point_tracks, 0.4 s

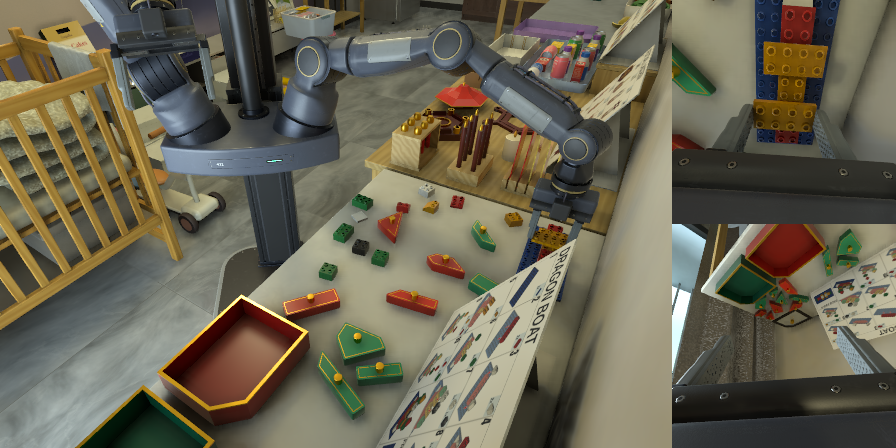R -253 -197 665, 20 98 0, 96 -19 19, 110. L 449 27 911, 3 78 63, 86 30 -42, 63. Base. Camera 692, -3 -78 -63
0: (153.9, 17.6, 0.665)
1: (124.7, 100.4, 0.653)
2: (212.6, 88.7, 0.678)
10: (566.6, 188.7, 0.836)
11: (570.5, 242.4, 0.894)
12: (528.6, 230.0, 0.928)
base: (0.000, 0.000, 0.000)

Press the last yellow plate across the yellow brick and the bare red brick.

0: (153.7, 17.7, 0.665)
1: (124.5, 100.5, 0.653)
2: (212.4, 88.9, 0.678)
10: (569.3, 192.9, 0.843)
11: (571.0, 244.8, 0.903)
12: (534.0, 234.3, 0.933)
